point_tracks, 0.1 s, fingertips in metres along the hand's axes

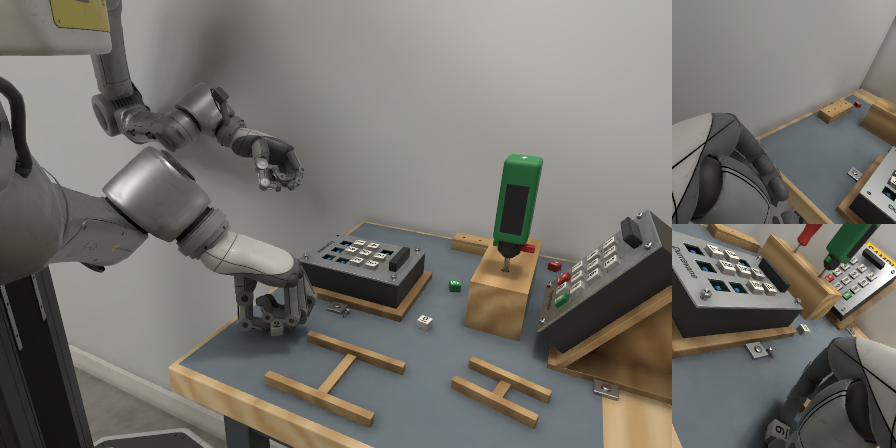R -76 136 588, 8 93 36, 100 -9 -1, 8, tips 17 34 122, 18 69 124, 7 47 80, -11 43 72. L -97 -66 853, 32 88 -35, -85 10 -52, 3, tips 17 -36 122, 18 -65 124, 7 -47 81, -11 -44 71. Base. Camera 1230, 1 -93 -36
0: (263.5, 242.9, 0.545)
1: (265.9, 327.6, 0.588)
2: (287.2, 325.8, 0.588)
3 thumb: (0.017, 0.034, 0.122)
4 index: (0.018, 0.069, 0.124)
5 middle: (0.007, 0.047, 0.080)
6 ring: (-0.011, 0.043, 0.072)
10: (267.1, 136.8, 0.895)
11: (278.1, 188.6, 0.847)
12: (289.3, 187.9, 0.859)
13 thumb: (0.017, -0.036, 0.122)
14 index: (0.018, -0.065, 0.124)
15 middle: (0.007, -0.047, 0.081)
16 ring: (-0.011, -0.044, 0.071)
base: (0.000, 0.000, 0.000)

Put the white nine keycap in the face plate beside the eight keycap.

0: (263.7, 242.8, 0.545)
1: (268.4, 327.3, 0.588)
2: (285.0, 325.9, 0.588)
3 thumb: (0.018, 0.039, 0.122)
4 index: (0.018, 0.064, 0.124)
5 middle: (0.006, 0.047, 0.080)
6 ring: (-0.011, 0.044, 0.071)
10: (267.1, 136.8, 0.896)
11: (278.1, 188.5, 0.847)
12: (289.4, 187.8, 0.859)
14 index: (0.019, -0.065, 0.123)
16 ring: (-0.010, -0.044, 0.072)
